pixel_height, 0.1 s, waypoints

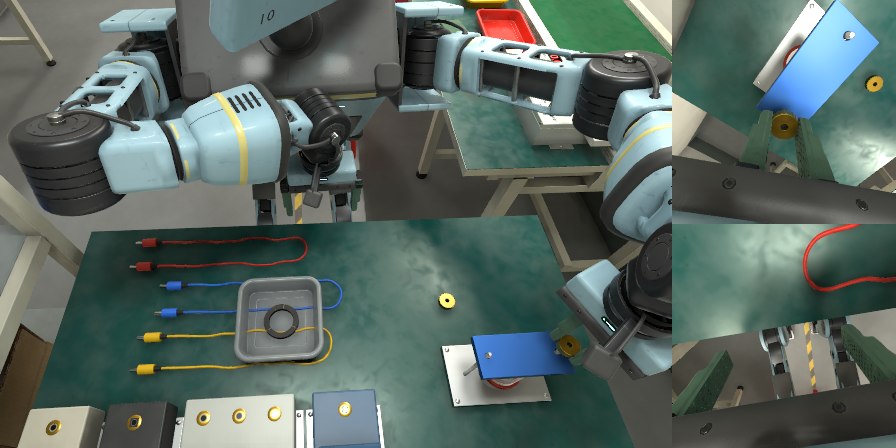R -13 597 436, 1 100 0, -99 1 -11, 110. L 312 494 148, -1 100 0, -46 -1 89, 24. Base. Camera 644, 2 83 55, 100 -2 0

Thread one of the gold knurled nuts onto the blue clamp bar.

R321205047500500501500 L568345143500474500477 B500500500
